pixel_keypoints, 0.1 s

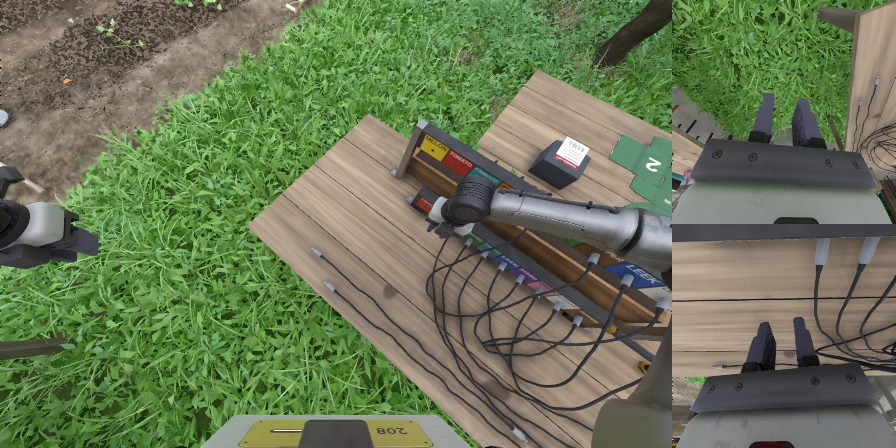R 278 12 653, 1 35 94, 85 49 -19, 25. L -450 41 421, 0 36 93, 94 -32 12, 25. Base. Head 0 69. Camera 740, 0 -36 -93

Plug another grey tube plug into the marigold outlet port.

R605458467579485471595494474 L153495500 B500500500 E500500
